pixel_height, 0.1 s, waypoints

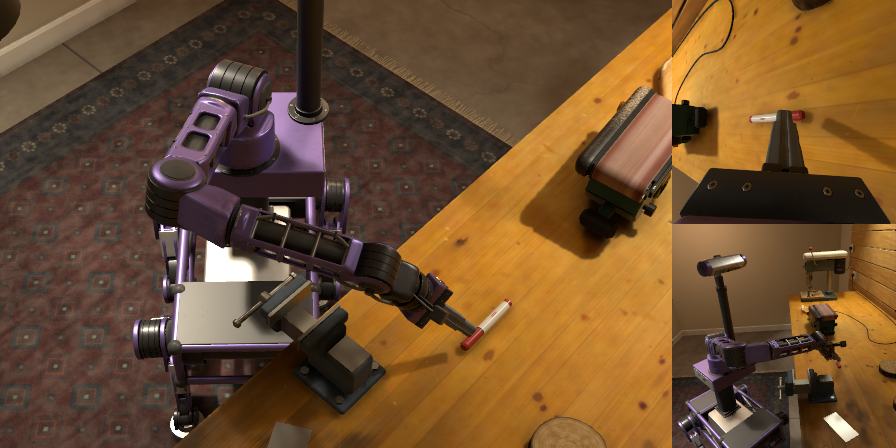R 280 1349 870, 70 72 1, -62 61 -50, 0. Camera 1404, 3 78 63, 100 -4 0

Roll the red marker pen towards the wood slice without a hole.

R473335043501497499501
